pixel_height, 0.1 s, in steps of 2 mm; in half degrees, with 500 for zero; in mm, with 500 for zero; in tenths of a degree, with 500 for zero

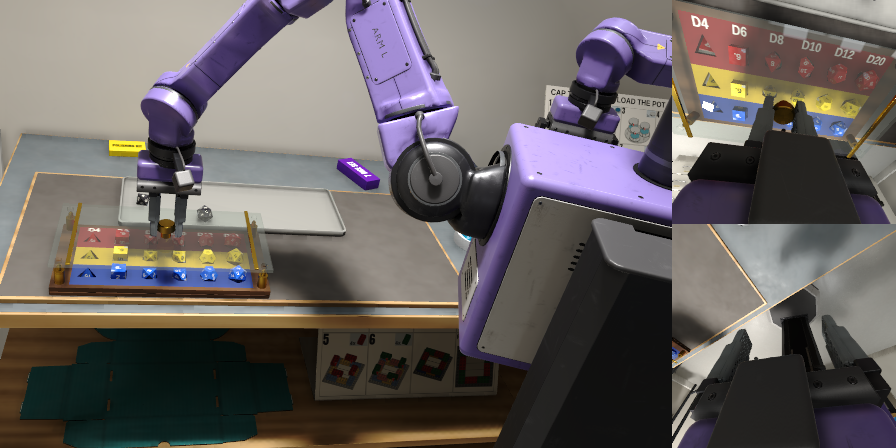R 448 405 963, 0 100 0, 99 0 -15, 94. L -166 584 906, 0 100 0, 98 0 21, 27. Base. Camera 1519, 10 50 86, 98 -19 0

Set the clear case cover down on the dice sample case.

R559175557 L166229464500500500487 B500500500
